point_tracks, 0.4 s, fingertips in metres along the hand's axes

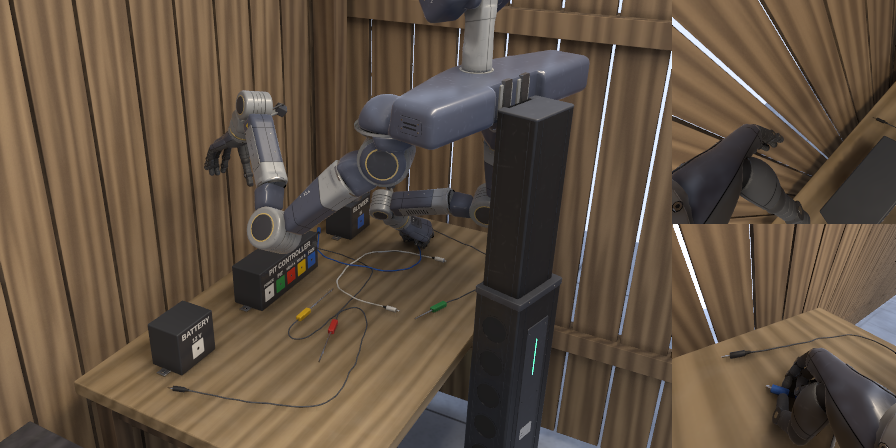R 242 54 2266, 0 59 81, 100 -2 1, 1, tips 18 34 106, 18 56 108, 6 44 67, -10 40 59, -21 40 53. L -251 -121 1876, 1 90 44, 70 31 -65, 96, tips 15 12 123, 21 -106 124, 4 -106 125, -13 -107 122, -28 -104 102. Base. Camera 1048, -1 -90 -44
0: (419.2, 217.3, 2.169)
1: (412.3, 241.0, 2.266)
2: (419.2, 240.8, 2.266)
3 thumb: (0.018, 0.034, 0.106)
4 index: (0.018, 0.056, 0.108)
5 middle: (0.006, 0.044, 0.067)
6 ring: (-0.010, 0.040, 0.059)
7 little: (-0.021, 0.040, 0.053)
10: (230.6, 128.4, 1.823)
11: (248.6, 180.8, 1.838)
12: (220.2, 168.3, 1.913)
13 thumb: (0.015, 0.012, 0.123)
14 index: (0.021, -0.106, 0.124)
15 middle: (0.004, -0.106, 0.125)
16 ring: (-0.013, -0.107, 0.122)
17 little: (-0.028, -0.104, 0.102)
base: (0.000, 0.000, 0.000)

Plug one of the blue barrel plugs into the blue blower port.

0: (417.2, 203.4, 2.154)
1: (407.4, 228.3, 2.249)
2: (413.9, 227.7, 2.252)
3 thumb: (0.018, 0.037, 0.104)
4 index: (0.020, 0.052, 0.106)
5 middle: (0.006, 0.045, 0.063)
6 ring: (-0.010, 0.042, 0.057)
7 little: (-0.021, 0.041, 0.052)
10: (230.7, 128.4, 1.823)
11: (248.7, 180.8, 1.838)
12: (220.2, 168.3, 1.913)
